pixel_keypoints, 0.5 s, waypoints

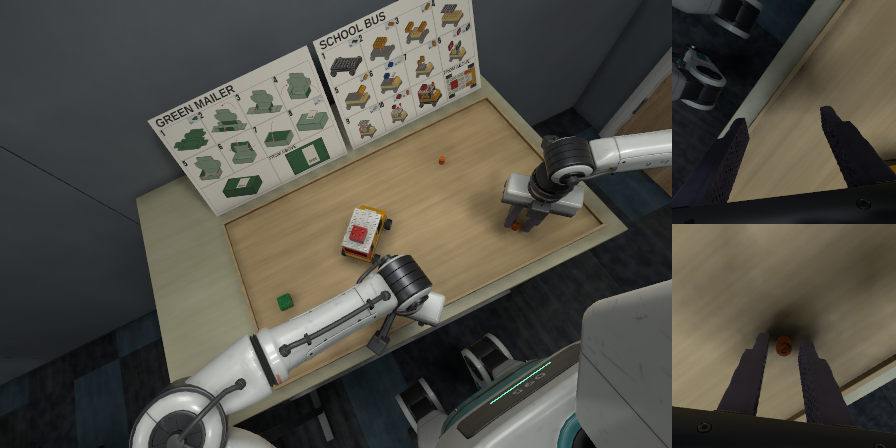R 424 -1 782, 17 40 90, 92 26 -29, 30. L 135 182 690, 17 40 90, -92 -26 29, 73. Base. Camera 811, -17 -39 -90

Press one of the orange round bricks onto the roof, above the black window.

R696464511674498504683501515 L565614500 B500500500
